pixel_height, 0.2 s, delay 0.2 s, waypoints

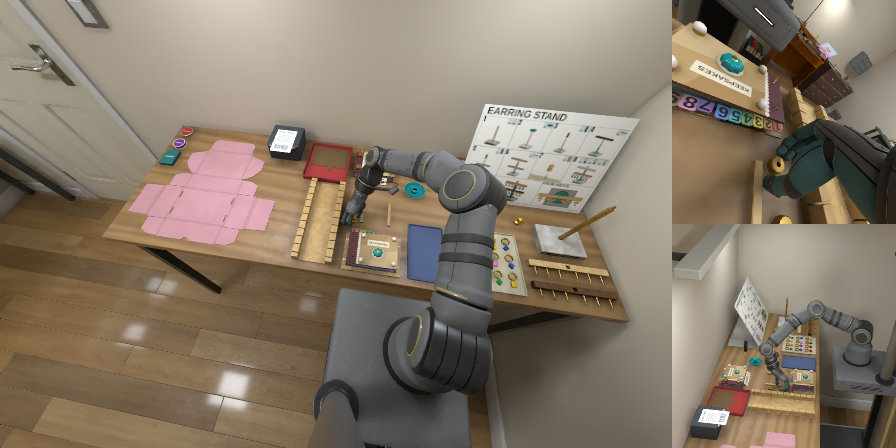R 60 696 424, 0 100 0, -70 0 -72, 30, tips 13 18 104, 18 60 105, 3 61 105. Base. Head 9 60. Camera 709, 0 86 50, 100 0 0

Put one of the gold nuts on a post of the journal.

R353218014500500500484t500505500i500488499m500491500 B500499500
